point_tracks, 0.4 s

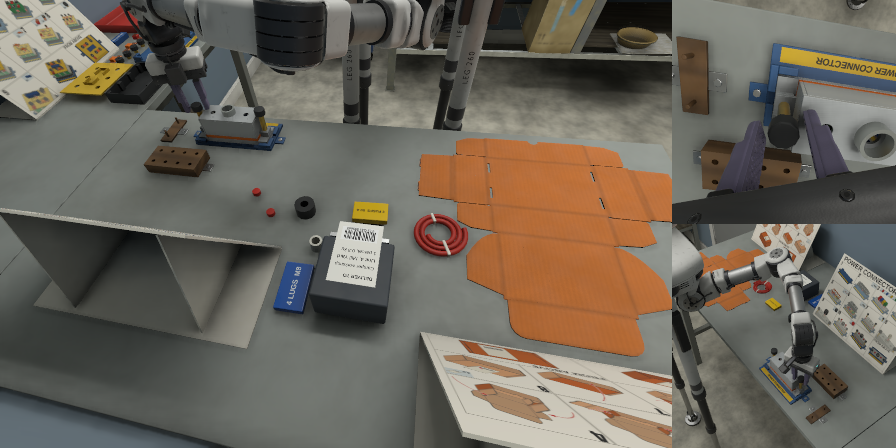R -337 -287 776, 7 59 81, 98 -19 5, 35. Base. Camera 524, -7 -59 -81
0: (171.2, 53.6, 0.679)
1: (183.7, 105.8, 0.774)
2: (206.6, 101.9, 0.777)
base: (0.000, 0.000, 0.000)

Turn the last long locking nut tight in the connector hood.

0: (171.0, 53.7, 0.679)
1: (190.9, 104.8, 0.775)
2: (199.2, 103.2, 0.776)
